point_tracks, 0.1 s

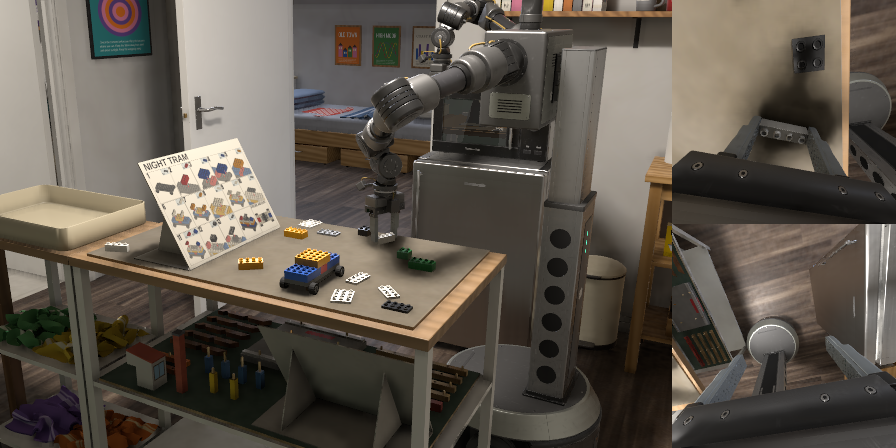R 373 -452 2458, 0 96 29, 49 -25 83, 110. L 138 32 1967, 0 96 29, 80 -18 58, 63. Base. Camera 637, 0 -96 -29
0: (440.8, 62.3, 2.422)
1: (432.4, 98.5, 2.403)
2: (445.7, 94.9, 2.512)
10: (384.2, 193.5, 1.932)
11: (394.0, 231.5, 1.991)
12: (372.2, 236.9, 1.943)
base: (0.000, 0.000, 0.000)

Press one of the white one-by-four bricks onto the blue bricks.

0: (441.0, 62.2, 2.422)
1: (432.5, 98.5, 2.403)
2: (445.8, 94.8, 2.512)
10: (384.4, 184.9, 1.924)
11: (392.9, 223.6, 1.981)
12: (373.7, 228.2, 1.938)
